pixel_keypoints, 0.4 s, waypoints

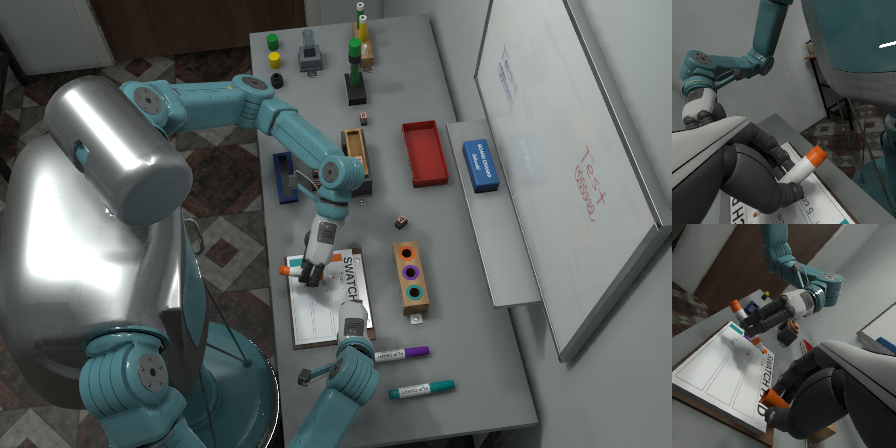R 30 198 1337, 5 25 97, 7 -97 24, 13, tips 15 32 124, 22 59 125, 5 60 125. L -63 98 1405, -31 60 74, -1 -77 63, 13, tips 15 -32 124, 21 -60 125, 4 -60 125. Base. Camera 1326, -3 -51 -86

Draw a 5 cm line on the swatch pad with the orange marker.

R512651494514666496515650494t502515495i499490497m500496498 L505499517473547499473559504t501483495i500509497m500508497 B500500500
